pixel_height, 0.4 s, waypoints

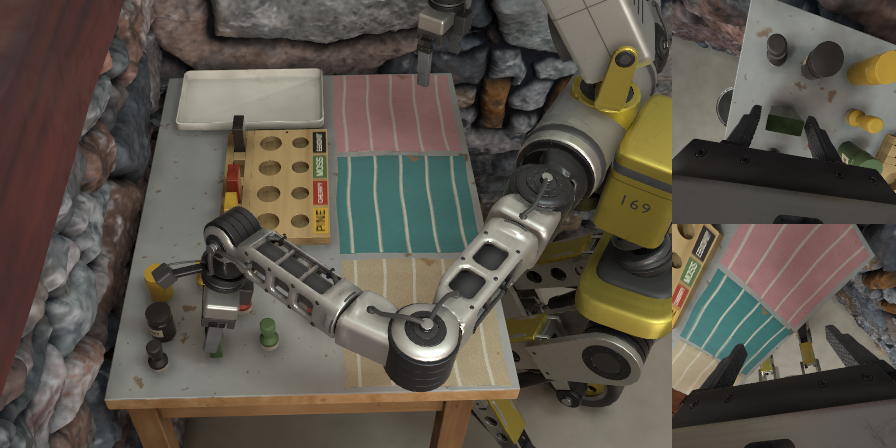R 184 807 1137, 0 100 0, 55 0 84, 110. L -192 946 659, -26 97 -2, -8 0 100, 61. Base. Camera 1004, 0 74 68, 100 0 0

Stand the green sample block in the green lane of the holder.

L212331042500501500500 B500500500
